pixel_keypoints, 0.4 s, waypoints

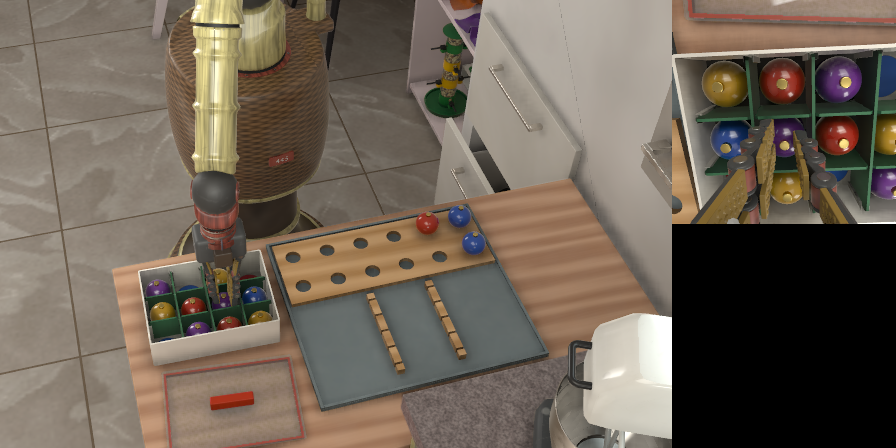R -216 132 1901, -3 68 73, -97 16 -19, 19. Base. Camera 1557, 3 -68 -73

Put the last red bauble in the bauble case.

R397509489 B500500500
